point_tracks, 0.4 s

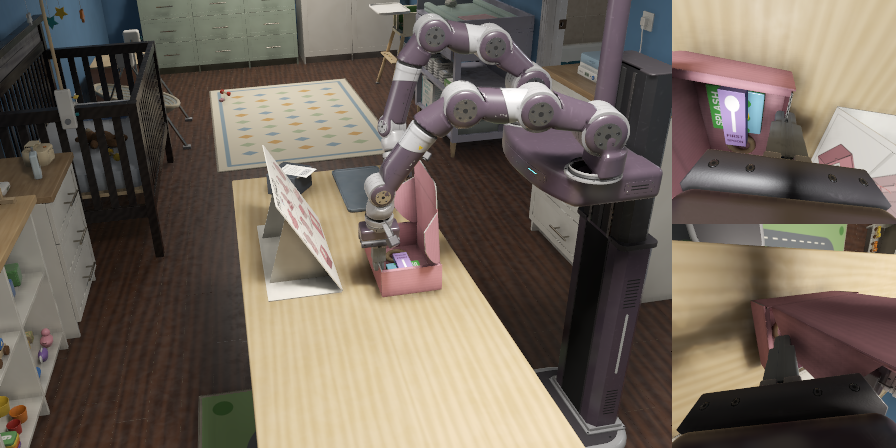R 182 -50 1865, 12 99 -4, 24 -7 -97, 0. L 108 101 1712, 2 82 58, -99 10 -11, 2. Base. Camera 961, -4 -88 -47
0: (395.3, 162.3, 1.869)
1: (399.4, 205.3, 1.874)
2: (401.8, 204.6, 1.855)
10: (378.0, 224.5, 1.643)
11: (372.9, 263.2, 1.711)
12: (381.6, 262.2, 1.713)
base: (0.000, 0.000, 0.000)

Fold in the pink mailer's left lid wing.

0: (396.6, 130.1, 1.861)
1: (398.9, 173.2, 1.884)
2: (401.2, 173.3, 1.864)
10: (378.2, 224.2, 1.644)
11: (373.7, 263.0, 1.712)
12: (381.4, 262.1, 1.714)
